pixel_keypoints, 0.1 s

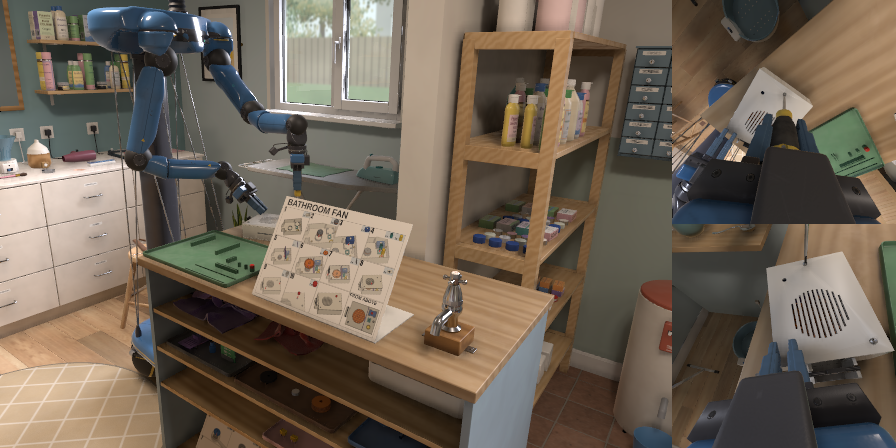R -295 -57 2040, 71 71 -2, -31 28 -91, 14. L -144 -142 1893, -2 95 30, 11 30 -95, 33. Base. Camera 639, 2 -95 -30

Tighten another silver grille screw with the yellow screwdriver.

R405447500428477500424480500 L461394500462443509459441491 B500500500
